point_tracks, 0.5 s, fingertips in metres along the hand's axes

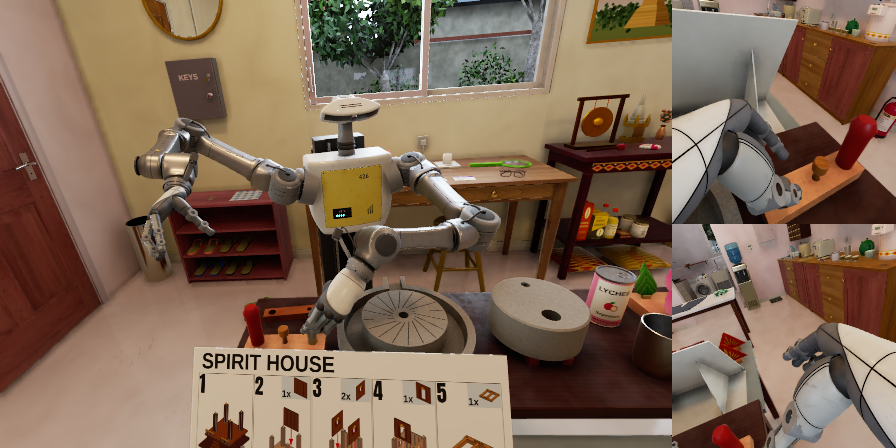R -342 35 732, 63 76 -16, -61 36 -71, 104, tips 9 -10 133, 25 112 135, 7 113 135, -11 113 131. L -60 215 706, -56 67 48, 25 -41 88, 20, tips 14 -25 134, 16 -75 136, 7 -47 80, -11 -44 71. Base. Camera 570, -7 -91 -41
0: (157.2, 199.3, 0.751)
1: (209.7, 228.2, 0.776)
2: (158.8, 249.5, 0.688)
3 thumb: (0.009, -0.010, 0.133)
4 index: (0.025, 0.112, 0.135)
5 middle: (0.007, 0.113, 0.135)
6 ring: (-0.011, 0.113, 0.131)
10: (338.8, 289.0, 0.649)
11: (310.8, 314.3, 0.723)
12: (305.0, 326.4, 0.689)
13 thumb: (0.014, -0.025, 0.134)
14 index: (0.016, -0.075, 0.136)
15 middle: (0.007, -0.047, 0.080)
16 ring: (-0.011, -0.044, 0.071)
base: (0.000, 0.000, 0.000)

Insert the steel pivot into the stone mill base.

0: (157.3, 199.3, 0.751)
1: (209.8, 228.2, 0.776)
2: (158.9, 249.6, 0.688)
10: (341.1, 298.2, 0.658)
11: (313.1, 322.5, 0.732)
12: (307.6, 334.4, 0.699)
13 thumb: (0.015, -0.027, 0.134)
14 index: (0.016, -0.074, 0.136)
16 ring: (-0.010, -0.043, 0.071)
